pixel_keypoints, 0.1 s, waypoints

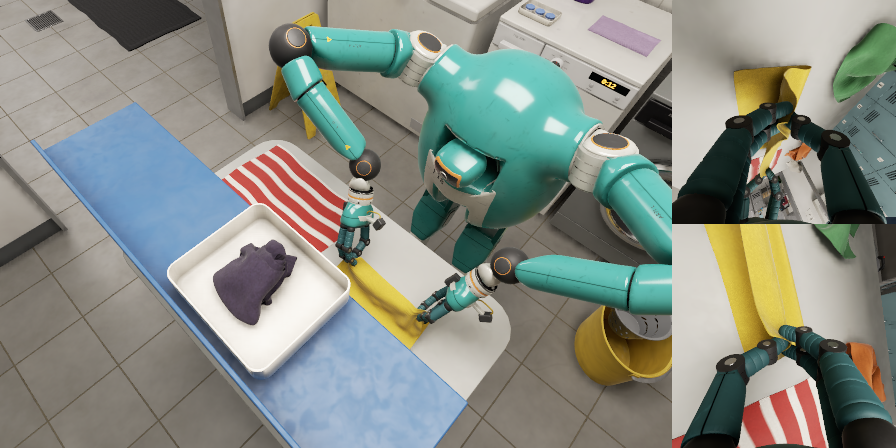R 39 84 1036, -11 93 36, -73 17 -66, 0, tips 0 -4 144, 12 2 146, -12 3 147. L 199 207 958, -59 54 60, -47 37 -80, 0, tips 0 5 146, 12 1 146, -12 -5 147. Base. Camera 1809, 2 -55 -83

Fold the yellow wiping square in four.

R526482528520549520514551520t500528481i500476485m500476486 L628595532587637521588630522t500468477i500523486m500527484 B500500500
